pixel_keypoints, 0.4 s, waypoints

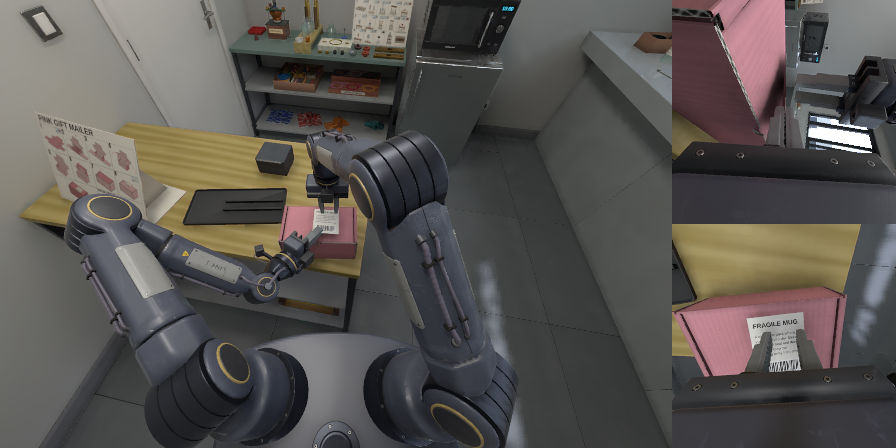R -20 -45 746, 2 58 82, 100 1 -3, 30. L -52 23 717, 54 -56 62, 10 -69 -72, 0. Base. Head 0 54. Camera 718, 0 -58 -81

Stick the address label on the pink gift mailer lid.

R488444532482484528499484528 L454554507481510507481517506 B500500500 E500499
